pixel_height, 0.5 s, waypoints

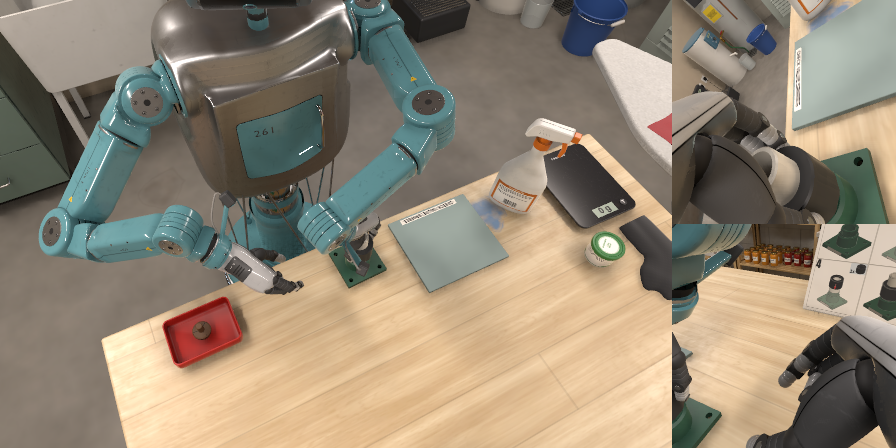R -82 826 400, 55 75 37, 56 -1 -83, 32, tips 15 14 124, 15 79 126, 7 44 74. L 60 881 488, -1 100 0, -59 0 -81, 51, tips 16 -12 124, 21 -78 125, 4 -78 125. Base. Camera 963, 1 85 52, 100 -1 0

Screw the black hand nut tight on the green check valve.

R288270136500500500499t500500500i500500500m500500500 L359244080500490499502t500501500i500499500m500499500 B500500500
